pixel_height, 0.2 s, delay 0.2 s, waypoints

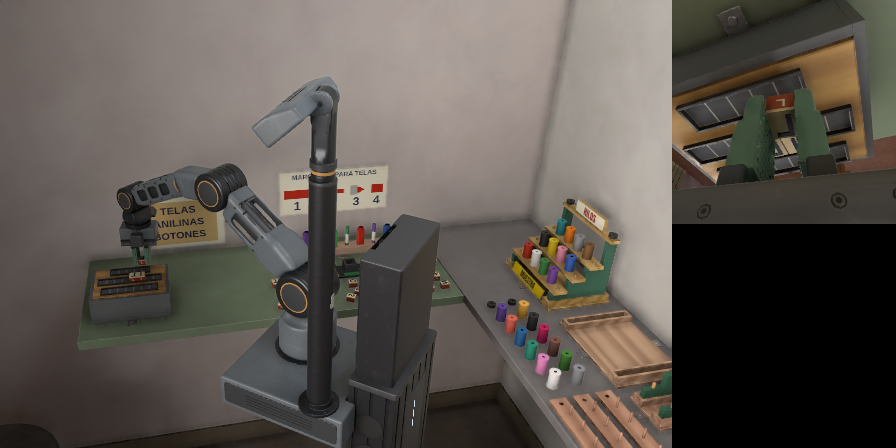R -519 974 1615, 0 100 -1, 100 0 9, 18. Base. Camera 1095, 1 47 88, 100 -3 0

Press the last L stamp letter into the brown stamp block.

R130258120500485500482 B500500500
